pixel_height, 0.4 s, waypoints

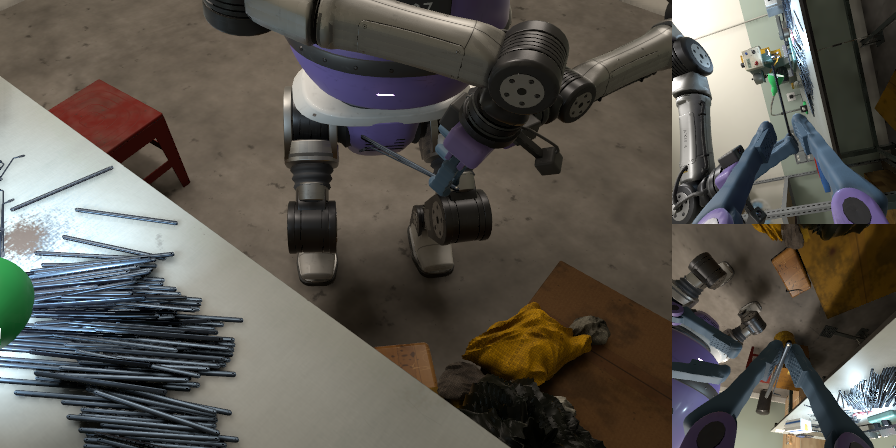R 140 551 540, -24 95 20, -64 0 -77, 5. L 157 557 621, -87 0 -50, 0 100 0, 22. Camera 669, 0 76 65, 100 0 0

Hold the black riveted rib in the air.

R445178119500501500495 L441143112500500500500
